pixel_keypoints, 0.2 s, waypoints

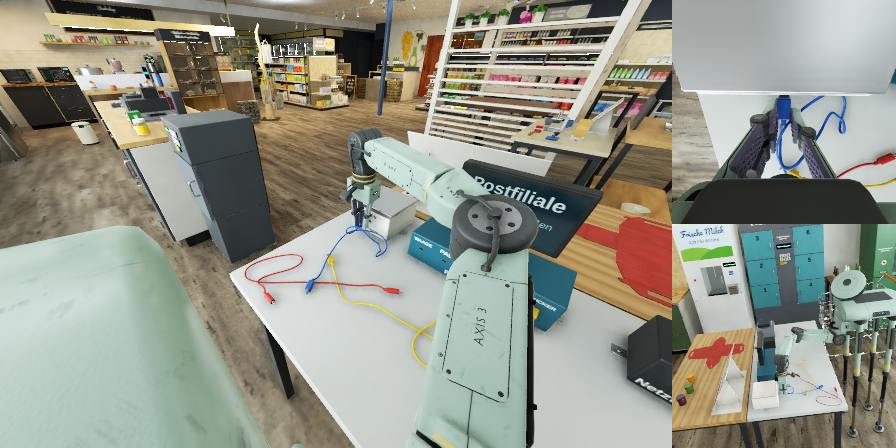R 83 -6 730, 4 79 61, 69 42 -59, 15. Base. Camera 476, 0 -82 -58

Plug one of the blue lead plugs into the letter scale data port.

R527444504523492501529497508 B500500500
